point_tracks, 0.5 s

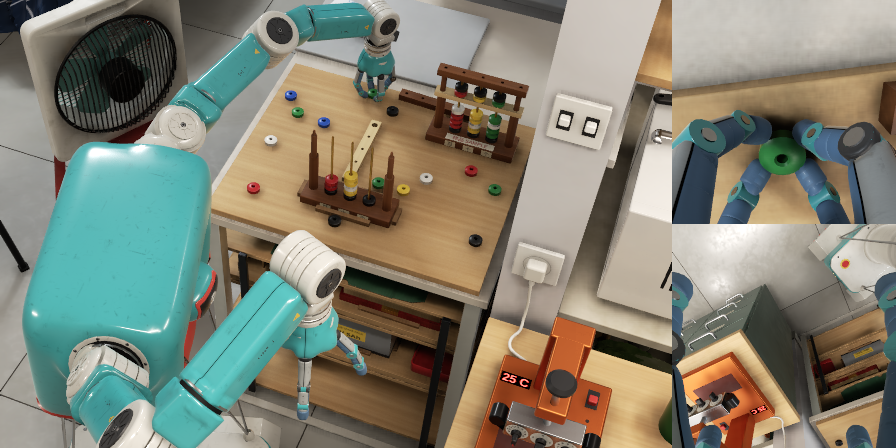R -39 190 1353, -2 65 76, 6 -76 65, 126, tips 0 -73 123, 72 0 123, 0 72 123, -72 0 123. L 89 -310 2340, -3 65 76, 96 -20 21, 24, tips 0 17 124, 19 0 123, 0 -21 124, -20 0 123. Base. Camera 2349, 3 -65 -76
0: (306.5, 311.9, 1.262)
1: (301.9, 411.4, 1.305)
2: (310.4, 319.5, 1.400)
3: (0.000, -0.073, 0.123)
4: (0.072, 0.000, 0.123)
5: (0.000, 0.072, 0.123)
6: (-0.072, 0.000, 0.123)
10: (376.2, 50.4, 2.249)
11: (382.0, 88.8, 2.344)
12: (364.2, 92.1, 2.335)
13: (0.000, 0.017, 0.124)
14: (0.019, 0.000, 0.123)
15: (0.000, -0.021, 0.124)
16: (-0.020, 0.000, 0.123)
base: (0.000, 0.000, 0.000)

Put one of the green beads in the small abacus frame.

0: (306.7, 311.8, 1.262)
1: (302.1, 411.3, 1.306)
2: (310.6, 319.4, 1.401)
10: (376.8, 46.6, 2.233)
11: (379.2, 86.0, 2.328)
12: (368.1, 88.1, 2.322)
13: (0.000, 0.008, 0.120)
14: (0.010, 0.000, 0.120)
15: (0.000, -0.009, 0.120)
16: (-0.011, 0.000, 0.120)
